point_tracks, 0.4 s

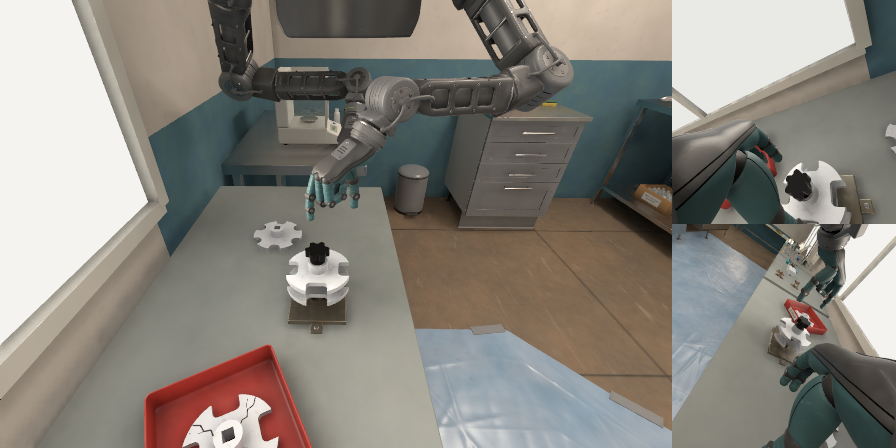R 50 -158 872, -1 83 56, -27 53 -80, 72, tips 15 3 125, 23 90 126, 7 91 125, -10 40 66. L -6 -30 606, -1 84 54, 88 -25 40, 56, tips 17 1 124, 14 -95 125, 7 -45 70, -10 -40 63. Base. Camera 1407, 0 -83 -55
0: (354.7, 123.6, 0.805)
1: (356.4, 160.6, 0.909)
2: (349.0, 173.4, 0.835)
3: (0.015, 0.003, 0.125)
4: (0.023, 0.090, 0.126)
5: (0.007, 0.091, 0.125)
6: (-0.010, 0.040, 0.066)
10: (332.4, 147.6, 0.541)
11: (349.0, 203.0, 0.621)
12: (314.4, 212.0, 0.590)
13: (0.017, 0.001, 0.124)
14: (0.014, -0.095, 0.125)
15: (0.007, -0.045, 0.070)
16: (-0.010, -0.040, 0.063)
base: (0.000, 0.000, 0.000)

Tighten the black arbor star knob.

0: (354.7, 123.6, 0.805)
1: (356.4, 160.6, 0.909)
2: (349.1, 173.4, 0.835)
10: (349.5, 125.4, 0.550)
11: (364.1, 182.6, 0.631)
12: (330.1, 190.7, 0.600)
13: (0.016, 0.003, 0.124)
14: (0.015, -0.095, 0.125)
15: (0.007, -0.044, 0.074)
16: (-0.010, -0.040, 0.066)
